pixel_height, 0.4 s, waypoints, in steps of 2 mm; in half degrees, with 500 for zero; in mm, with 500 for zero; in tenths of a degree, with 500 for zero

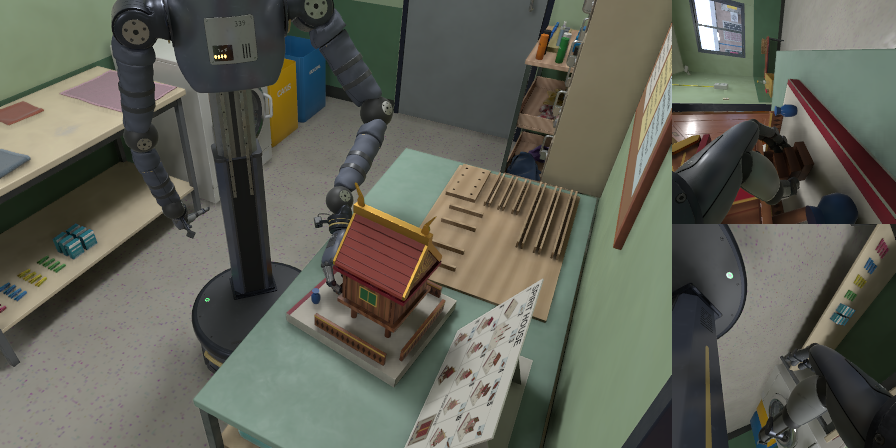R -507 1196 1540, 46 39 80, -70 71 6, 96, tips 15 -12 123, 21 106 124, 4 106 125, -13 107 122, -28 104 102. L 44 940 937, 51 72 -46, 63 5 78, 39, tips 15 -19 124, 24 -73 126, 6 -73 125, -10 -43 56, -22 -42 51. Base. Camera 1821, 1 62 78, 100 -1 0

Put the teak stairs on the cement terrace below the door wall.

R197217312 L348270464500500500517t500507500i500490500m500491500r500501504l500501503
